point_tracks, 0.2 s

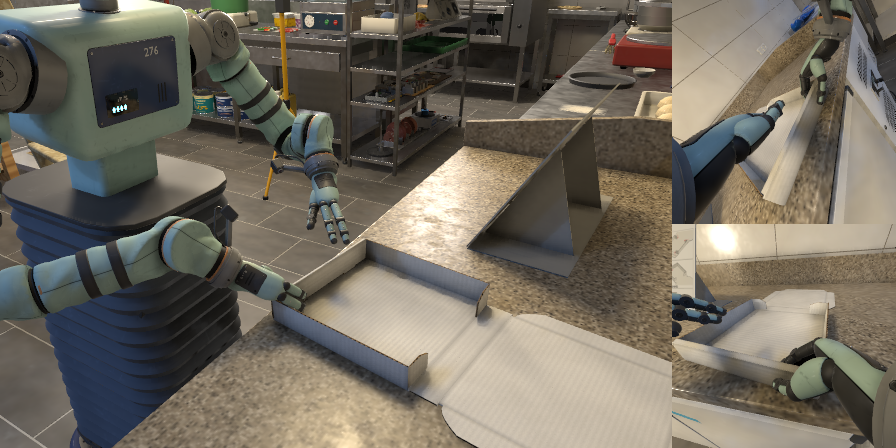R -72 115 868, 42 35 84, 76 36 -54, 5, tips 13 38 103, 18 55 104, 4 56 102. L -15 22 963, 8 96 27, -29 -23 93, 25, tips 52 -83 64, 22 -116 87, 3 -127 88. Base. Camera 516, -1 -89 -45
0: (250.8, 273.3, 0.767)
1: (285.9, 289.7, 0.874)
2: (296.8, 296.2, 0.861)
3: (0.013, 0.038, 0.103)
4: (0.018, 0.055, 0.104)
5: (0.004, 0.056, 0.102)
10: (321.1, 170.2, 0.931)
11: (323.3, 231.8, 0.984)
12: (330.1, 238.2, 0.942)
13: (0.052, -0.083, 0.064)
14: (0.022, -0.116, 0.087)
15: (0.003, -0.127, 0.088)
base: (0.000, 0.000, 0.000)

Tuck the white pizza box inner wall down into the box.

0: (251.0, 273.6, 0.768)
1: (287.1, 290.5, 0.874)
2: (295.8, 295.8, 0.863)
3: (0.014, 0.047, 0.099)
4: (0.017, 0.045, 0.101)
5: (0.004, 0.054, 0.101)
10: (321.2, 170.3, 0.931)
11: (323.5, 232.0, 0.984)
12: (330.0, 238.2, 0.942)
13: (0.047, -0.087, 0.062)
14: (0.023, -0.121, 0.081)
15: (0.003, -0.128, 0.086)
base: (0.000, 0.000, -0.001)
